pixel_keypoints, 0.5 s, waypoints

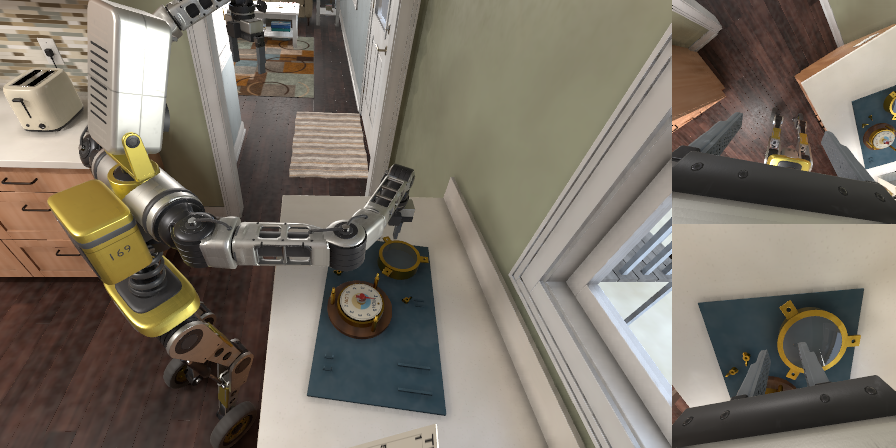R 153 31 1042, -7 72 69, 100 2 7, 40. L -259 -476 1026, -6 72 69, 74 49 -45, 110. Base. Camera 846, 6 -72 -69

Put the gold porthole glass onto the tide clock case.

R559469556544515545560509559 L407191500426269500399250500
